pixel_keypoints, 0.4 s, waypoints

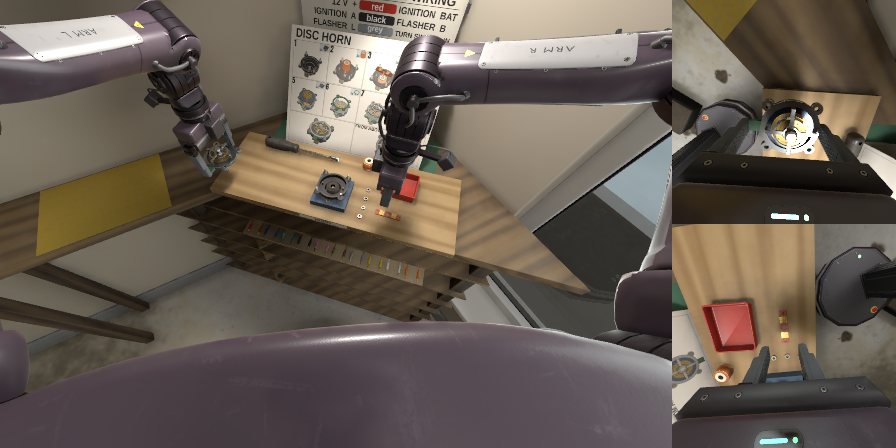R 120 -70 606, 0 50 87, -33 82 -47, 40. L -296 -170 656, 0 50 86, 32 -82 48, 98. Base. Camera 590, 0 -50 -86

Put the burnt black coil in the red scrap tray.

R495363559499409548491436549 L359337501393376498369421504 B500500500
